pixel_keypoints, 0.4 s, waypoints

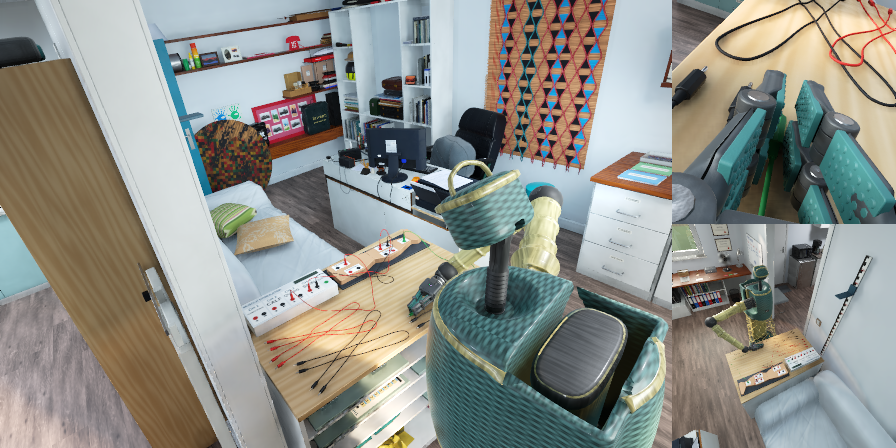R 325 352 1579, -71 62 -32, -61 -32 73, 11. Base. Camera 1954, -13 -87 -48

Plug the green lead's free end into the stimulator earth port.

R567554487558593502554591495 B500500500
